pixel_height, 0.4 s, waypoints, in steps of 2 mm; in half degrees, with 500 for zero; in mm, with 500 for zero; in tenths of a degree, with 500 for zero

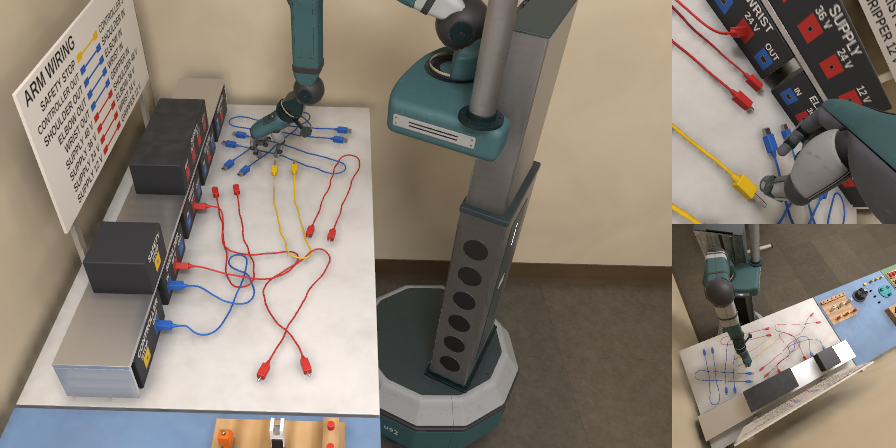R -171 941 1348, -1 98 20, -100 0 -4, 17, tips 15 24 124, 15 70 126, 7 43 74. Base. Camera 1814, 1 66 75, 100 -1 0

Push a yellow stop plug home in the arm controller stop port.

R273165413501501500499t500500500i500500500m500500500 B500500500
